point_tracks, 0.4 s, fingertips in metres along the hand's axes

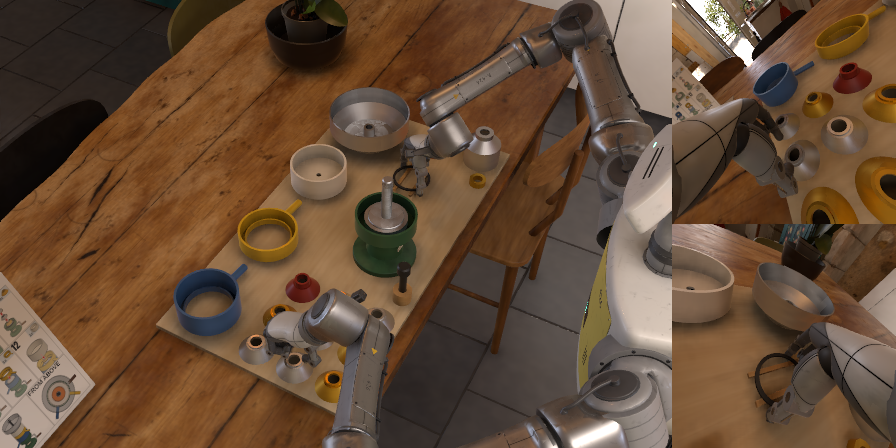R 177 -112 1993, -12 72 69, -26 -69 68, 58, tips 10 0 134, 16 101 136, 7 47 78, -11 44 70. L -81 248 1607, 1 69 72, 87 35 -35, 24, tips 15 -22 122, 17 -79 124, 7 -47 80, -11 -43 71. Base. Camera 1396, -1 -69 -72
0: (419.0, 135.7, 1.911)
1: (415.0, 186.5, 1.967)
2: (404.5, 165.2, 2.020)
3 thumb: (0.010, 0.000, 0.134)
4 index: (0.016, 0.101, 0.136)
5 middle: (0.007, 0.047, 0.078)
6 ring: (-0.011, 0.044, 0.070)
10: (289.2, 314.4, 1.520)
11: (302.5, 357.6, 1.600)
12: (282.7, 348.2, 1.615)
13 thumb: (0.015, -0.022, 0.122)
14 index: (0.017, -0.079, 0.124)
15 middle: (0.007, -0.047, 0.080)
16 ring: (-0.011, -0.043, 0.071)
base: (0.000, 0.000, 0.000)

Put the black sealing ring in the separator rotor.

0: (419.3, 134.8, 1.909)
1: (414.9, 185.0, 1.967)
2: (405.0, 165.0, 2.016)
3 thumb: (0.011, 0.003, 0.134)
4 index: (0.016, 0.098, 0.136)
5 middle: (0.007, 0.047, 0.077)
6 ring: (-0.011, 0.044, 0.068)
10: (289.3, 314.4, 1.521)
11: (302.6, 357.6, 1.600)
12: (282.7, 348.1, 1.615)
14 index: (0.016, -0.079, 0.124)
15 middle: (0.007, -0.047, 0.081)
16 ring: (-0.011, -0.044, 0.072)
